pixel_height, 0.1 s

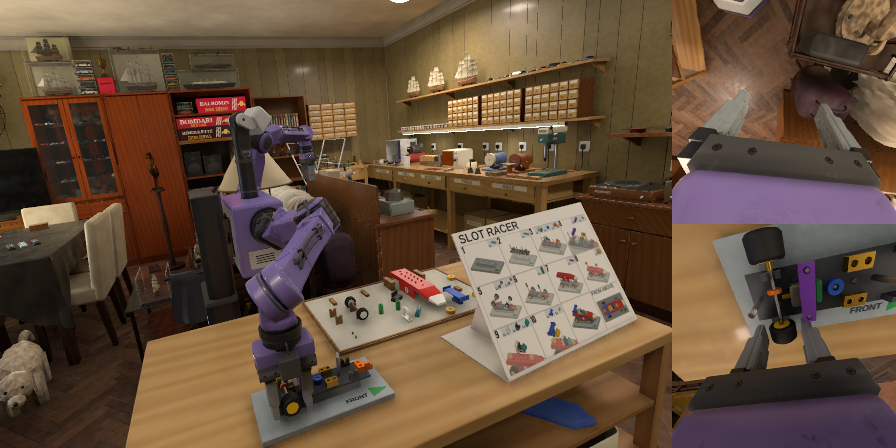R -117 441 532, 0 100 0, 93 0 37, 46. L -156 204 1832, 0 100 0, -40 0 92, 94. Base. Camera 492, -2 24 97, 100 9 0

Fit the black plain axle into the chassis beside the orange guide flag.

R290398061500500500500 B500500500
